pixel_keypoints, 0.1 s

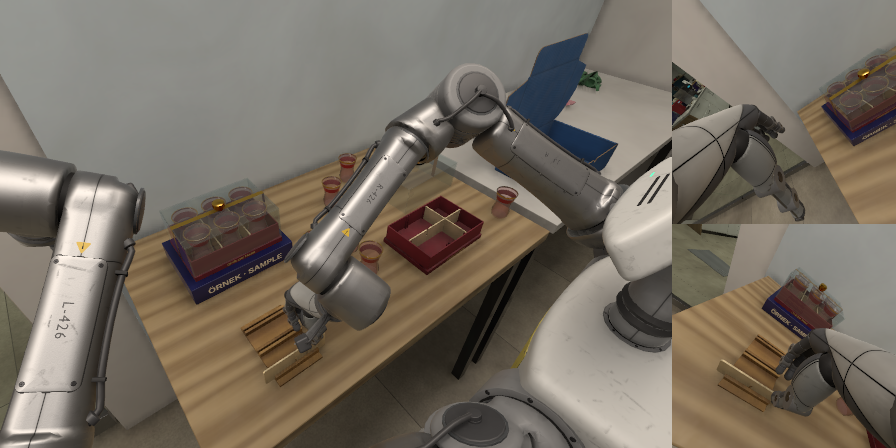R -54 198 699, -1 75 66, -61 -53 59, 26, tips 15 30 134, 26 71 135, 7 72 135, -11 43 71. L -365 64 564, -2 76 66, 66 50 -56, 104, tips 9 10 133, 25 -112 135, 6 -113 135, -11 -113 131. Base. Camera 700, 2 -75 -66

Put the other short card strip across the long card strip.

R466604518475677516462651515t500500500i500500500m500500500r500500500 L221467501272598501248529501 B500500500
